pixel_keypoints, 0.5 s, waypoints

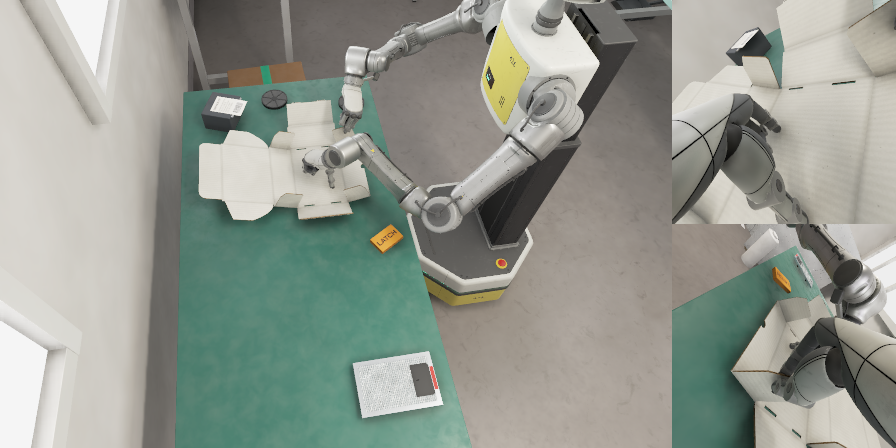R 34 -332 1659, -34 62 71, 15 78 -61, 0, tips 18 44 134, 18 57 135, 7 47 73, -11 44 65. L -61 -169 1633, -3 53 85, 80 52 -30, 76, tips 8 14 131, 15 -110 135, 7 -47 80, -11 -44 71. Base. Camera 1296, 1 -54 -84

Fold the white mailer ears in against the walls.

R504318496496355501497363497t504528486i506473485m500501495r500502496 L481395507491438508472421505t501492502i502512503m500500500r500500500 B500500500
